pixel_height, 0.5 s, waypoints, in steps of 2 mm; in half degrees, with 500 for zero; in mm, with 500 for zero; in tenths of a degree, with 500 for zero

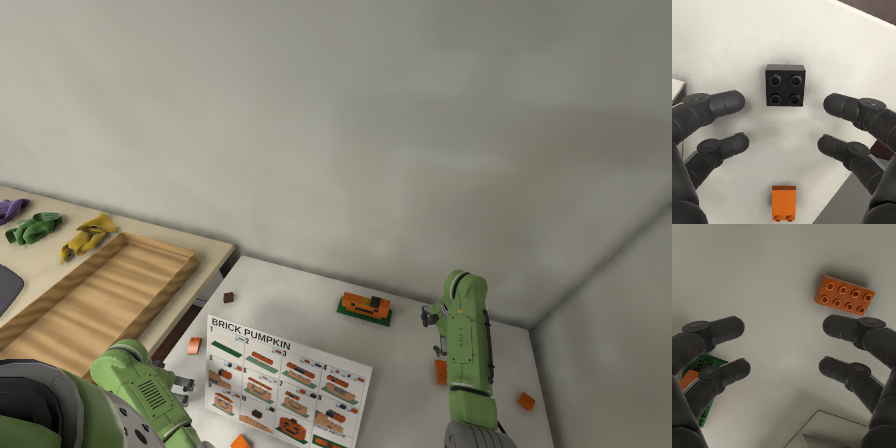R 297 781 341, -1 100 1, 17 1 -98, 55, tips 19 -35 135, 18 35 135, -18 36 135, -18 -35 135. L -455 849 201, 0 100 0, -100 0 0, 55, tips 18 35 135, 18 -36 135, -18 -35 135, -18 36 135. Base. Camera 1625, 0 69 73, 100 0 0

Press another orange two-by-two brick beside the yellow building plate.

R499381402499453500501t500500500i500500500m500500500r500500500 L170396388500500500501t500500500i500500500m500500500r500500500 B500500500
